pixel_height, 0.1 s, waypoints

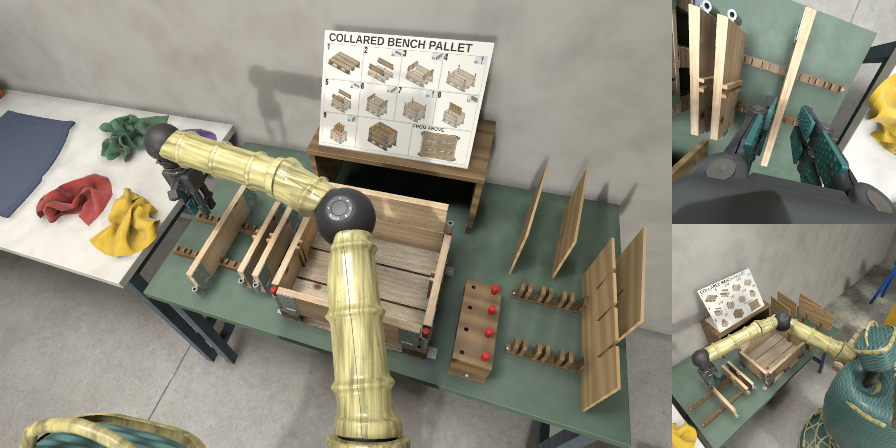R -465 825 720, 1 100 0, -94 1 34, 31. Base. Camera 1062, -9 79 60, 99 11 0

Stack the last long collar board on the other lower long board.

R210223156 B500500501
